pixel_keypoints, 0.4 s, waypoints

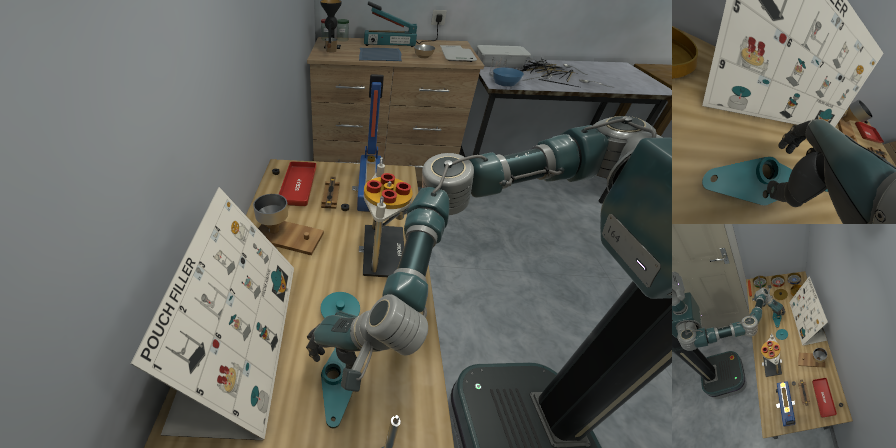R -6 270 713, -1 75 66, -84 -37 40, 50, tips 15 15 125, 23 79 126, 6 80 125, -10 40 66, -21 39 59. Base. Camera 734, 0 -76 -65

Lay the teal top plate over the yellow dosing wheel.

R496654505512720503480691506t500497500i500503500m500503500r500500500l500500500
